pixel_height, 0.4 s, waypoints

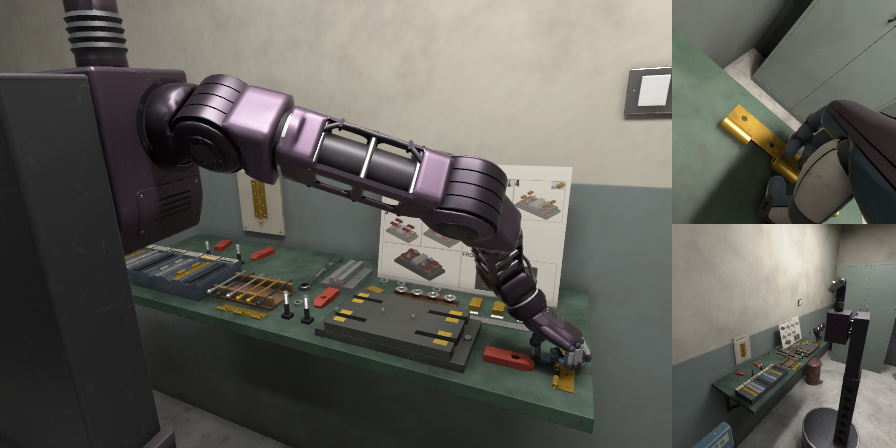R 359 470 626, 3 100 -2, 87 -4 -50, 11, tips 14 23 90, 14 56 91, 5 36 62, -8 34 55, -18 33 50. Base. Camera 469, -1 29 96, 100 5 0

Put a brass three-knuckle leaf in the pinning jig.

R557367000500500500492t500505500i500494500m500500500r500501499l500500500 B500500500
